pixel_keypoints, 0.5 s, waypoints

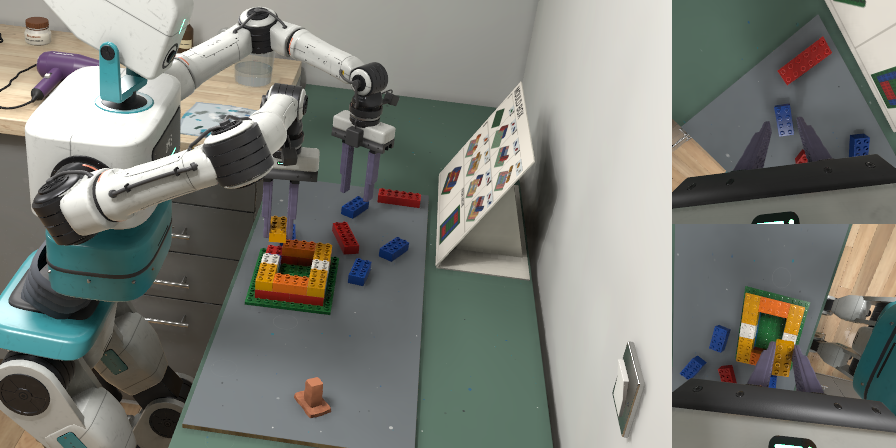R -108 12 1779, -9 87 49, -100 -7 -4, 30. L 45 -73 2066, -9 86 50, 82 34 -45, 48. Base. Camera 1024, 9 -86 -50

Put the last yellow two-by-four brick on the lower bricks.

R440438525447521524426517526 L525374500533456500507441500 B500500500
